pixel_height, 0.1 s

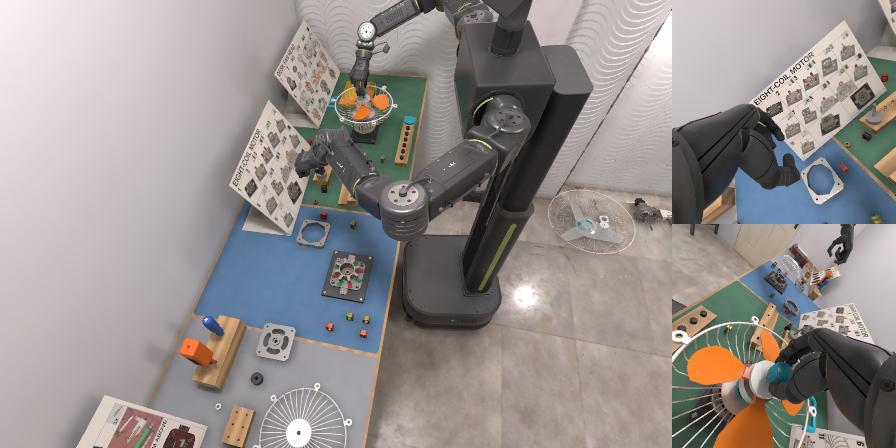R 21 911 1255, -1 100 0, -37 -1 -93, 23, tips 12 22 104, 20 56 105, 5 58 105, -9 36 47, -18 35 43. L -148 816 756, 4 99 13, 95 0 -32, 12, tips 14 -22 90, 15 -56 92, 5 -37 62, -8 -34 55, -18 -34 49. Base. Camera 1127, -8 82 57, 100 9 0

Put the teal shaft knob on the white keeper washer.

R362090214500500499485t501514496i499494499m499493498r500499500l500500500 L311171310500500500499t500500500i500500500m500500500r500500500l500500500 B500500500
